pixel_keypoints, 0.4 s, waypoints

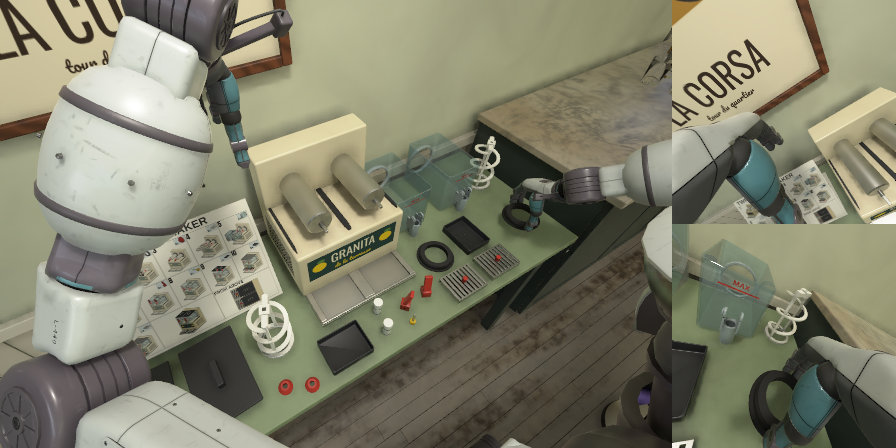R 600 -37 1074, 3 65 76, 0 -76 65, 95, tips 21 1 154, 30 116 155, 6 116 154. L -185 -149 561, 2 66 75, 54 63 -56, 119, tips 21 14 152, 30 -130 154, 6 -130 154. Base. Camera 869, -2 -66 -75

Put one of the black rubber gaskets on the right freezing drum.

R679455434675504471659463443t500527500i500485501m500488500 L367258500
